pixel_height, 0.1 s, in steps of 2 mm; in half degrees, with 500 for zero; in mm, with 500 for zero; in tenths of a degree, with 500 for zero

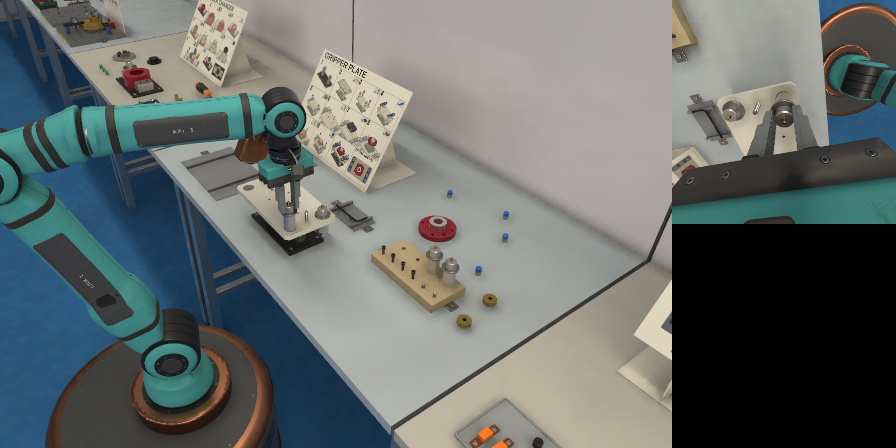R -111 697 1015, 0 100 0, -82 0 -57, 23. Base. Camera 1700, 0 59 80, 100 1 0

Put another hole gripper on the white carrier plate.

R288206498500500500491 B500500500
